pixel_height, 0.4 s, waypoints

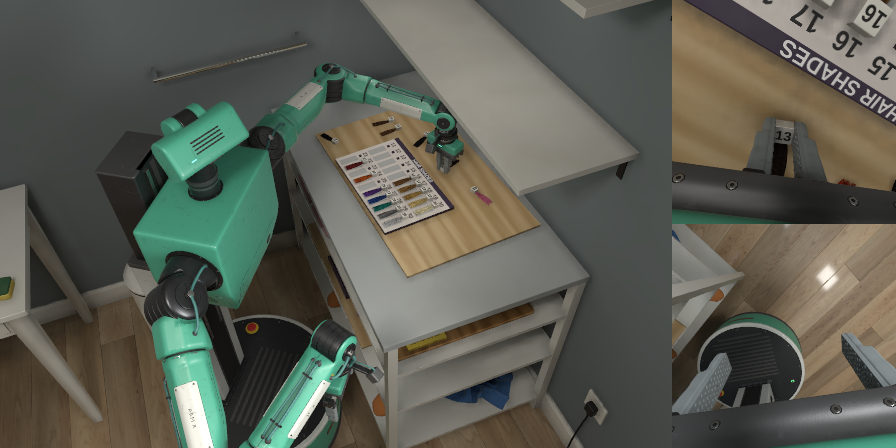R -80 1285 670, 1 100 -1, -29 -1 -96, 110. L 249 1365 1486, 1 100 0, -68 1 74, 17. Base. Camera 1389, -5 73 68, 100 7 0

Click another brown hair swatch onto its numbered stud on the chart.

R340391104 L443164034500500500483 B500500500
